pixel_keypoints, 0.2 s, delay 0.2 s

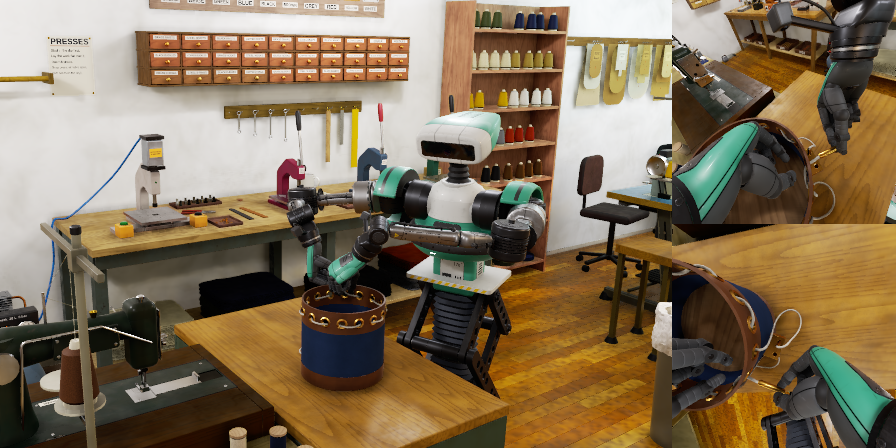R 13 168 1998, 85 51 -10, -48 85 20, 0, tips 15 37 124, 16 55 126, 7 45 63, -11 42 56, -22 42 51. L 24 178 1902, 11 78 61, 98 -17 5, 5, tips 16 -32 125, 16 -61 125, 6 -44 74, -10 -40 66, -21 -39 59. Base. Camera 1708, 2 -97 -25

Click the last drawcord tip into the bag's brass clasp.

R469540516505568516503577516t501512495i502488495m500500500r500500500l501499501 L503546499514595500502599499t500502500i500498500m500500499r500500500l499500500 B500500500
